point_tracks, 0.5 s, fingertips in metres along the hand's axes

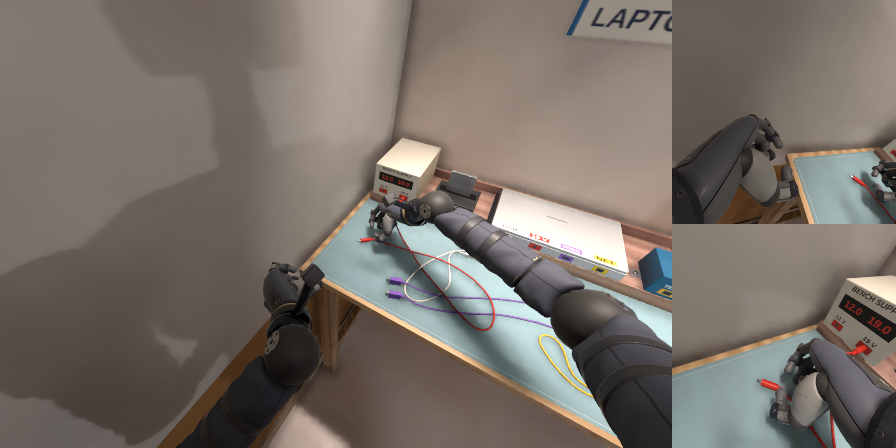R 105 27 773, -43 70 57, -17 -68 72, 13, tips 18 27 107, 17 67 108, 6 43 74, -10 40 66, -21 39 60. L -67 105 571, 39 -7 92, 87 37 -34, 16, tips 17 -26 106, 17 -69 108, 6 -44 74, -10 -40 66, -21 -39 60. Base. Camera 1403, 0 -72 -69
0: (394.9, 200.9, 0.705)
1: (373.1, 236.5, 0.761)
2: (370.1, 228.4, 0.785)
3 thumb: (0.018, 0.027, 0.107)
4 index: (0.017, 0.067, 0.108)
5 middle: (0.006, 0.043, 0.074)
6 ring: (-0.010, 0.040, 0.066)
7 little: (-0.021, 0.039, 0.060)
10: (268.2, 289.9, 0.461)
11: (310.4, 276.5, 0.565)
12: (296.5, 269.2, 0.577)
13 thumb: (0.017, -0.026, 0.106)
14 index: (0.017, -0.069, 0.108)
15 middle: (0.006, -0.044, 0.074)
16 ring: (-0.010, -0.040, 0.066)
17 little: (-0.021, -0.039, 0.060)
base: (0.000, 0.000, 0.000)

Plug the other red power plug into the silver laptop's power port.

0: (389.9, 206.6, 0.714)
1: (368.8, 241.5, 0.770)
2: (365.9, 233.3, 0.793)
4 index: (0.018, 0.067, 0.108)
7 little: (-0.021, 0.039, 0.059)
10: (268.2, 290.0, 0.461)
11: (310.5, 276.5, 0.564)
12: (296.4, 269.2, 0.577)
13 thumb: (0.017, -0.025, 0.106)
14 index: (0.017, -0.069, 0.107)
15 middle: (0.006, -0.044, 0.073)
